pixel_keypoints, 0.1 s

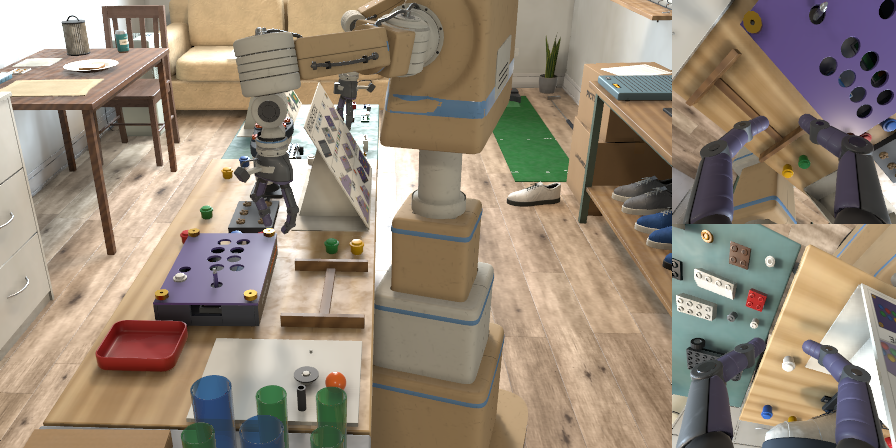R 22 -294 2138, -10 92 39, 27 40 -88, 40, tips 0 -28 146, 0 28 147. L -118 -2 1385, 1 91 42, -74 -28 62, 32, tips 0 24 146, 0 -24 147. Base. Camera 749, -2 -90 -43

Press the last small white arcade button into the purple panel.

R504300501496353501505363499t500499500i500500500 L437412500430491501450504499i500500500
